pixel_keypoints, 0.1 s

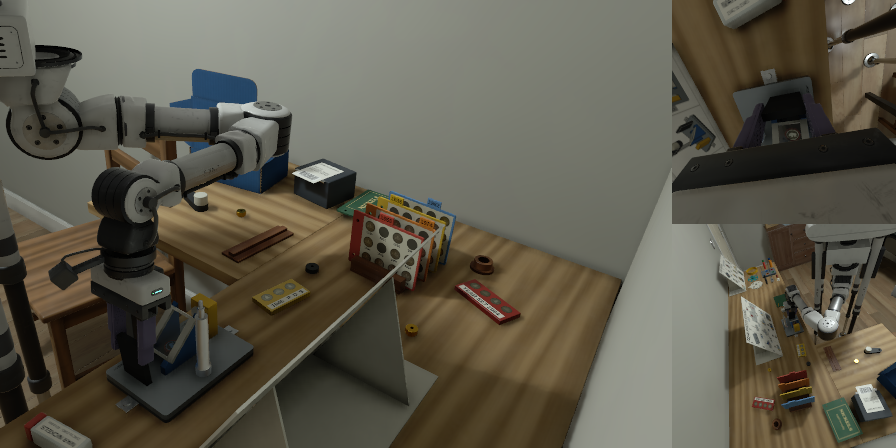R -289 174 755, -9 94 32, -83 -25 50, 49. Base. Camera 606, 9 -88 -48

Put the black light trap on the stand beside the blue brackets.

R301575493313701504285673495 B500500500
